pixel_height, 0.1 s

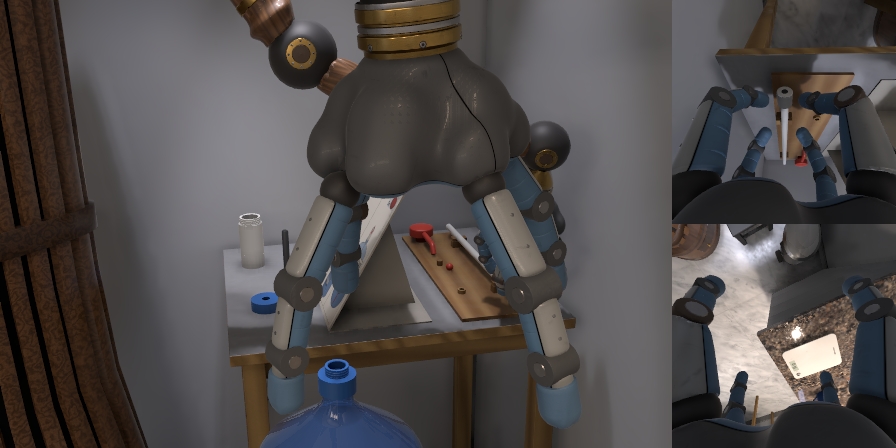R 56 220 439, 8 100 4, 52 -1 -86, 195, tips 0 -110 179, 109 0 179, 0 109 179, -109 0 179. L 312 535 1258, -5 94 34, -60 24 -76, 64, tips 0 42 179, 42 0 179, 0 -42 179, -42 0 179. Base. Camera 605, -1 32 95, 100 3 0

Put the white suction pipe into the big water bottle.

R431323385500500500500i500500500m500500500r500500500 L512281055500500500492t500496500i496500500m500505500r505500500 B500500500
